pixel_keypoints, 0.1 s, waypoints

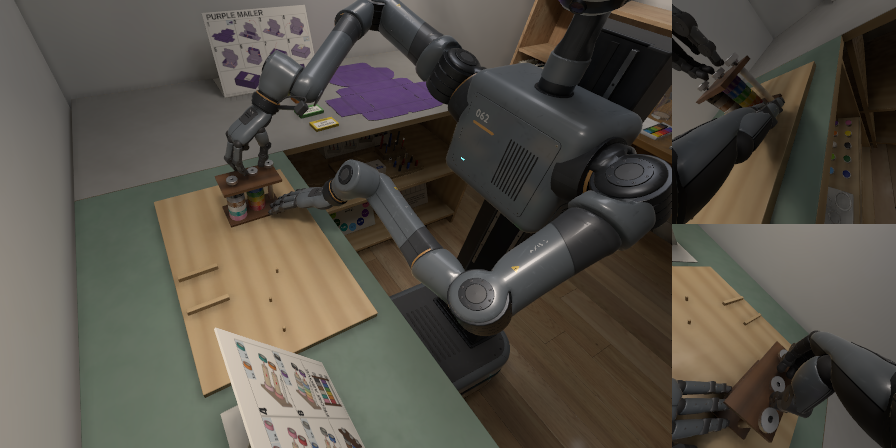R -203 -142 841, -5 69 72, -81 40 -44, 31, tips 17 23 124, 26 70 125, 6 70 124, -13 40 66. L -67 -10 928, -11 68 72, 93 32 -17, 28, tips 58 -103 74, 33 -143 96, 6 -153 101, -22 -144 97. Base. Camera 660, 5 -70 -71

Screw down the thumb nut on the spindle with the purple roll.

R408344501422402509407421492t500500500i501500500m500500500r500500500 L475446508480501507469495506t500500500i500499500m500518516r500500500 B500500500
